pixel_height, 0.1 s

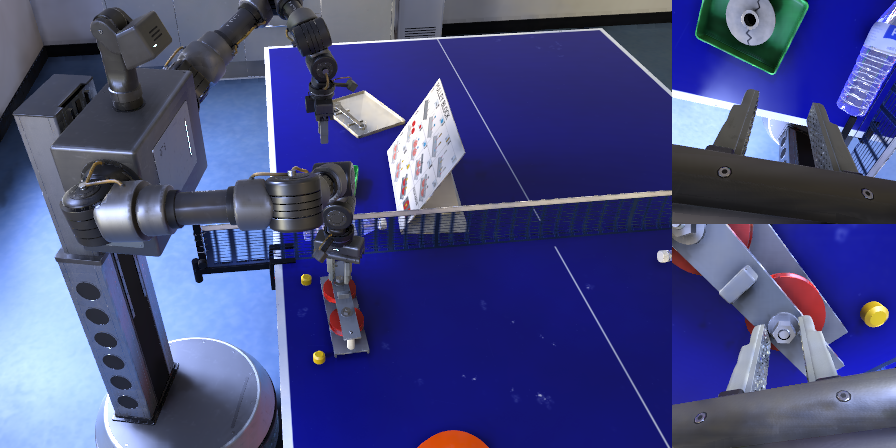R -5 1080 1135, 0 100 0, -95 0 30, 27. L -47 928 1545, 0 100 0, 13 0 -99, 44. Camera 1160, -1 63 78, 100 1 0

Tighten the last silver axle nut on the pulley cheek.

R339275080500440500500 L322133232500500500500
